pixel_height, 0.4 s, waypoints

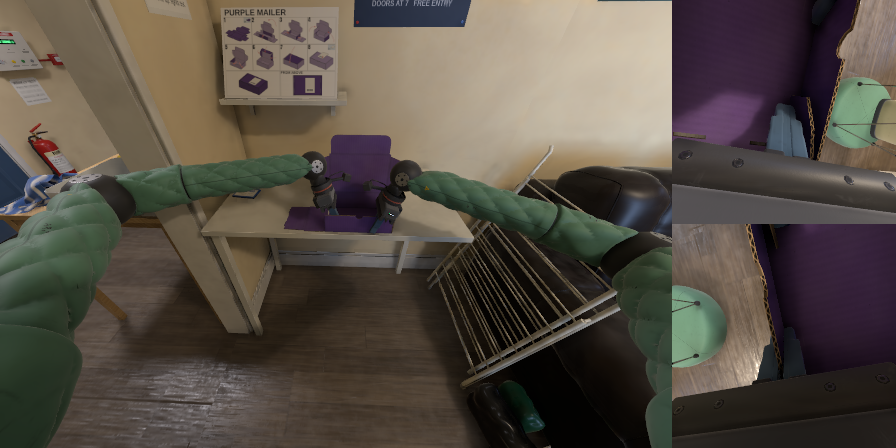R 126 482 587, -34 94 2, 4 0 100, 3. L 7 476 615, 38 91 -17, -4 -17 -98, 0. Base. Camera 502, 0 62 79, 100 0 0

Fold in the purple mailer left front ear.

R372230011500500500498 L327216026509500495500 B500500500
